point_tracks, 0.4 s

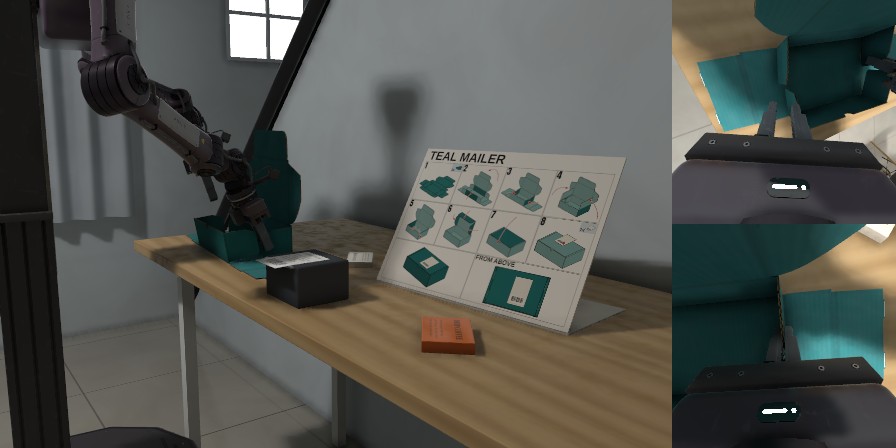R -162 49 1448, 37 86 34, 46 15 -87, 2. L -332 -76 1660, 34 94 -4, 20 -11 -97, 20. Base. Camera 329, 0 -99 -17
0: (244.5, 199.1, 1.407)
1: (264.4, 242.9, 1.458)
2: (267.8, 244.6, 1.439)
10: (197.1, 153.3, 1.664)
11: (211.8, 193.7, 1.640)
12: (211.8, 196.0, 1.679)
base: (0.000, 0.000, 0.000)

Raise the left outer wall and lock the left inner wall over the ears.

0: (243.9, 200.2, 1.408)
1: (263.3, 244.3, 1.458)
2: (266.5, 245.9, 1.440)
10: (192.8, 162.4, 1.791)
11: (207.6, 196.8, 1.751)
12: (206.5, 200.6, 1.774)
